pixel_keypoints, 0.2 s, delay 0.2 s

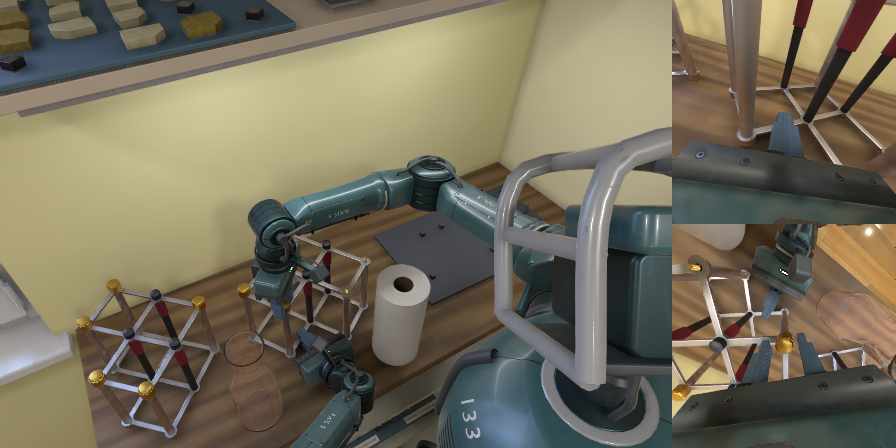R -99 150 890, 1 72 69, -26 67 -70, 36. L -73 241 1027, -54 -33 77, 82 -40 41, 0. Base. Camera 906, -1 -73 -69

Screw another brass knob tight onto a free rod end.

R441553502448599502446634501 L495712503470665504462672504
